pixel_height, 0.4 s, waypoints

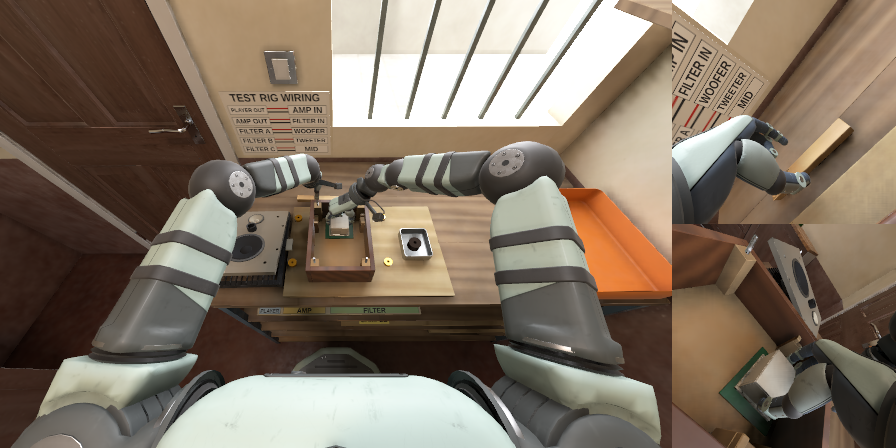R 12 574 405, 1 100 2, -100 1 -1, 33, tips 13 9 105, 12 72 106, 5 37 53, -8 35 48. L -66 591 551, -1 100 -1, 1 -1 -100, 30, tips 13 -10 104, 13 -68 105, 5 -36 63, -8 -34 56. Base. Head 0 55. Camera 636, 0 82 57, 100 0 0

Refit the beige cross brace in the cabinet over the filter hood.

R339221063500500500499t500499500i500500500m500500501r500500500 L320195023500504500488t500491500i500509500m499500500r500500500 B500500500
